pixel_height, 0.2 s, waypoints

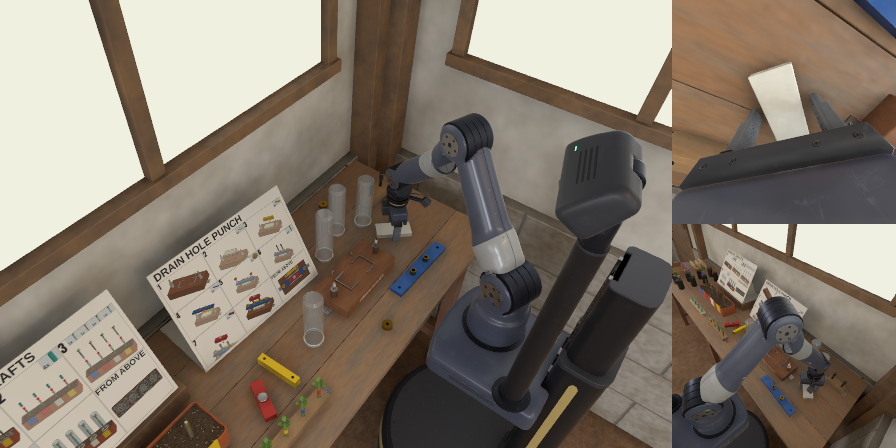R 205 1253 1165, 0 100 0, 10 0 -100, 72. Base. Camera 1267, 1 73 69, 100 -2 0

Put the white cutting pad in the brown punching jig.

R392228014500500500460
